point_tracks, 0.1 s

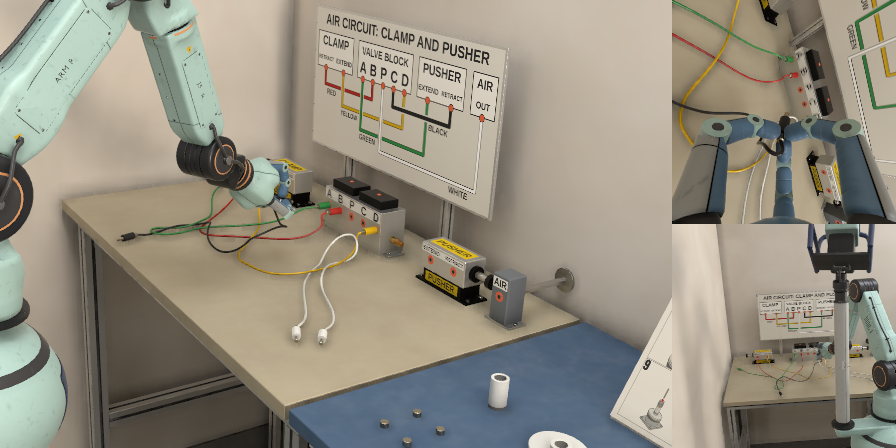R -98 -45 1712, 45 26 86, 89 -26 -38, 8, tips 0 -13 131, 8 5 130, -12 7 132. Base. Camera 671, 4 -94 -34
0: (248.1, 179.3, 1.609)
1: (275.6, 201.0, 1.718)
2: (288.7, 196.8, 1.707)
3: (0.000, -0.013, 0.131)
4: (0.008, 0.005, 0.130)
5: (-0.012, 0.007, 0.132)
base: (0.000, 0.000, 0.000)

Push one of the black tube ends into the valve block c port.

0: (249.0, 180.4, 1.631)
1: (285.1, 202.9, 1.729)
2: (293.7, 200.5, 1.719)
3: (0.000, -0.007, 0.127)
4: (0.003, 0.001, 0.125)
5: (-0.006, 0.002, 0.128)
